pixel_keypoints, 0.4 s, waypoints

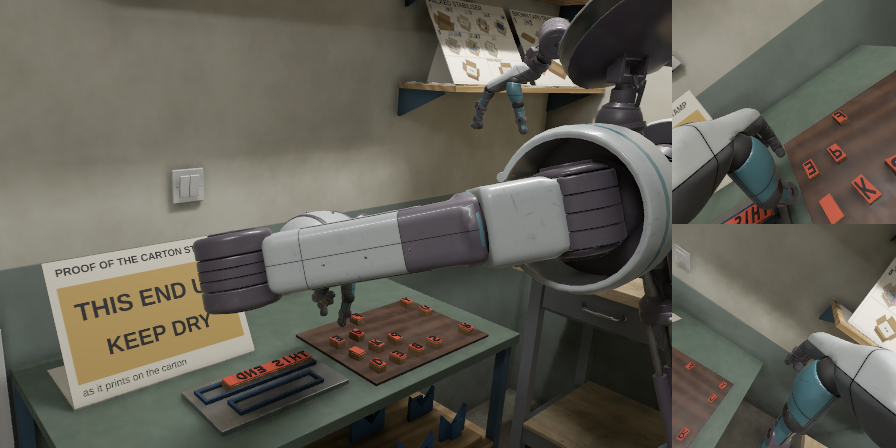R 437 -264 1545, -4 96 26, -66 -22 72, 119, tips 21 -14 152, 30 130 154, 6 130 155. L -8 216 1391, -5 96 26, 63 23 -74, 29, tips 21 -24 153, 22 -92 155, 9 -54 92. Base. Camera 1500, 4 -96 -26

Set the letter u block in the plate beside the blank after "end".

R666283500684356500640348500 L541548572543618572533610568t500500500i500500500m500500500 B500500500
